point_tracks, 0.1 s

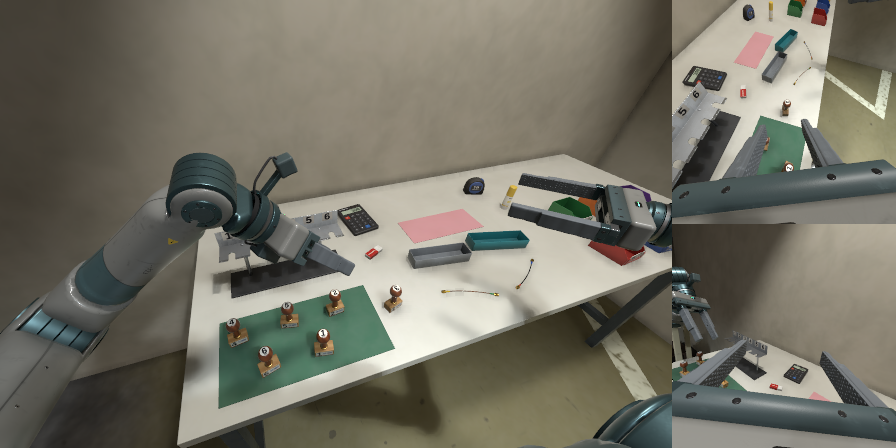R 356 -57 515, -82 -30 49, 58 -49 65, 128. L -3 66 499, 59 40 70, 63 32 -71, 60. Camera 604, 0 -78 -62
0: (603.4, 210.8, 0.456)
1: (515.9, 211.2, 0.467)
2: (525.9, 178.2, 0.563)
10: (287.0, 234.3, 0.415)
11: (347.6, 267.7, 0.471)
12: (320.6, 250.1, 0.527)

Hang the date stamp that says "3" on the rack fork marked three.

0: (603.4, 210.7, 0.456)
1: (515.8, 211.2, 0.467)
2: (525.9, 178.1, 0.563)
10: (329.7, 262.4, 0.432)
11: (374.1, 292.1, 0.503)
12: (343.4, 271.2, 0.551)
